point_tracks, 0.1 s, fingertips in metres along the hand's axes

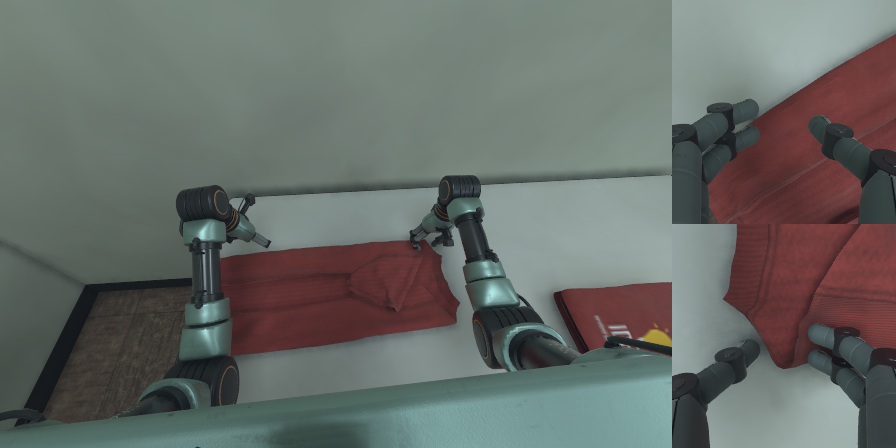R 274 59 806, -5 59 81, -99 6 -11, 38, tips 0 -28 146, 12 27 147, -12 27 147. L -216 42 722, 15 33 93, 88 39 -28, 39, tips 0 28 146, 12 -28 147, -12 -27 146. Base. Head -6 54. Camera 710, 0 -58 -81
0: (439.7, 218.7, 0.709)
1: (434.2, 241.8, 0.809)
2: (416.1, 243.1, 0.803)
3 thumb: (0.000, -0.028, 0.146)
4 index: (0.012, 0.027, 0.147)
5 middle: (-0.012, 0.027, 0.147)
10: (233.3, 223.8, 0.610)
11: (264.1, 242.8, 0.714)
12: (247.1, 234.0, 0.730)
13 thumb: (0.000, 0.028, 0.146)
14 index: (0.012, -0.028, 0.147)
15 middle: (-0.012, -0.027, 0.146)
base: (0.000, 0.000, 0.000)
head: (-0.099, 0.950)

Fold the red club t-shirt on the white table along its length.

0: (438.7, 219.4, 0.712)
1: (431.7, 242.5, 0.811)
2: (416.9, 243.6, 0.806)
3 thumb: (0.000, -0.020, 0.144)
4 index: (0.012, 0.021, 0.146)
5 middle: (-0.012, 0.021, 0.146)
10: (233.4, 223.8, 0.610)
11: (264.2, 242.7, 0.714)
12: (247.2, 234.0, 0.730)
